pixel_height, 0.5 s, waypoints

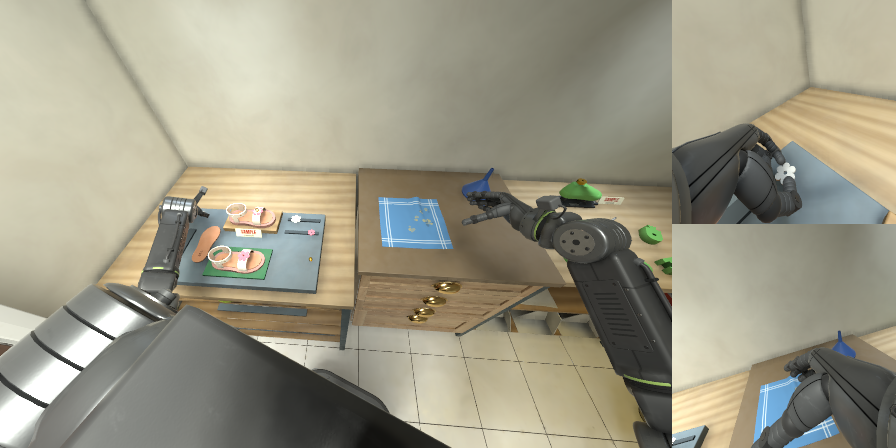R 312 385 359, -75 55 37, 46 5 88, 81, tips 13 -10 103, 18 89 104, 3 90 105, -11 90 102, -24 88 86. L -478 600 533, 17 90 41, 92 1 -40, 10, tips 15 -23 91, 15 -54 92, 5 -37 53, -8 -35 48, -18 -35 44. Base. Camera 666, 0 78 63, 100 0 0

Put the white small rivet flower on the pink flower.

R468207281500500500500 L219229084499536499490t500493497i501509496m500500501r500499499l500500500 B500500500
